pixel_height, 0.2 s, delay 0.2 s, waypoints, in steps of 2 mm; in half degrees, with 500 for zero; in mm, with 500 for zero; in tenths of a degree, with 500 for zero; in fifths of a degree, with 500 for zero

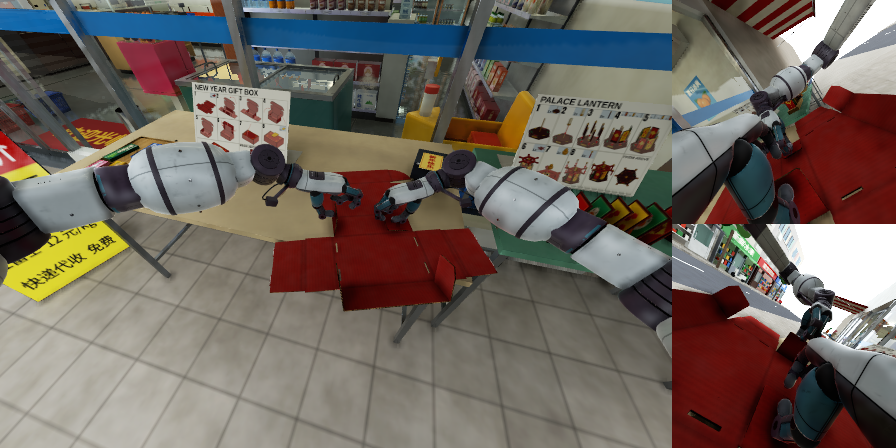R 164 529 496, -34 94 -2, -94 -34 -8, 10, tips 24 37 131, 26 80 136, 8 54 93. L 22 472 478, 40 92 3, -91 40 -9, 28, tips 24 -25 133, 25 -91 135, 8 -54 92. Base. Head 0 48. Camera 1345, 0 74 67, 100 0 0

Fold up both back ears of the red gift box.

R385222402499499503510t498490501i500500500m500500500 L354216422500500502487t501491499i501508499m500501493 B500500500
